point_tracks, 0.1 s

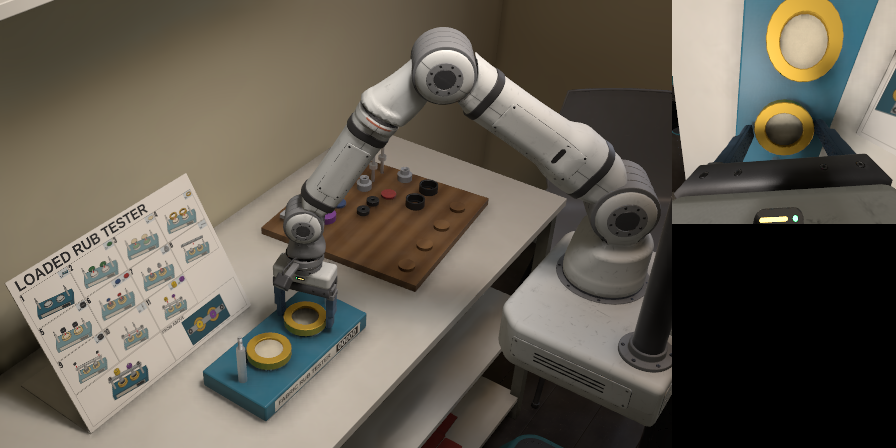R -58 172 1704, -1 81 58, -94 -21 27, 89. Base. Camera 1203, 1 -81 -58
0: (304.0, 263.9, 1.633)
1: (331.3, 320.1, 1.689)
2: (278.1, 306.7, 1.718)
base: (0.000, 0.000, 0.000)

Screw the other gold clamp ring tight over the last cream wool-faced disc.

0: (304.3, 263.9, 1.633)
1: (332.9, 310.5, 1.711)
2: (276.2, 316.0, 1.696)
